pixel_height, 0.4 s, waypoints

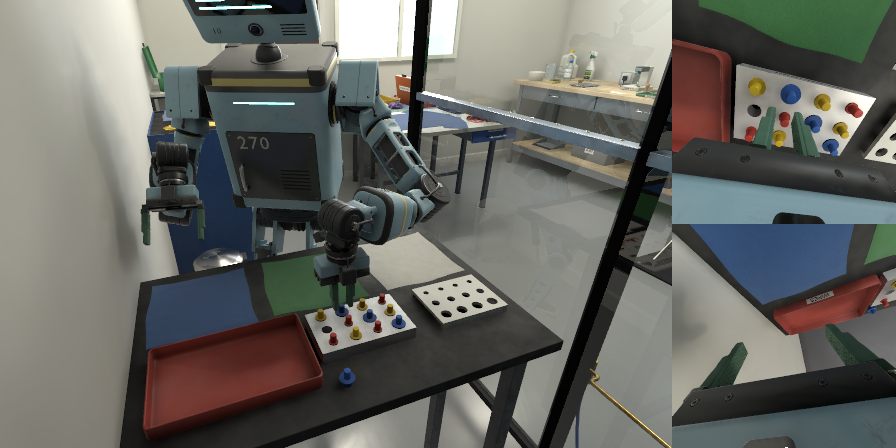R -387 436 808, 11 75 -66, 98 1 17, 110. L 6 552 706, 1 100 1, 94 -1 35, 24. Base. Camera 629, -1 45 89, 100 2 0

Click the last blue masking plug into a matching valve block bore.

R173237193 L345355067501500501500
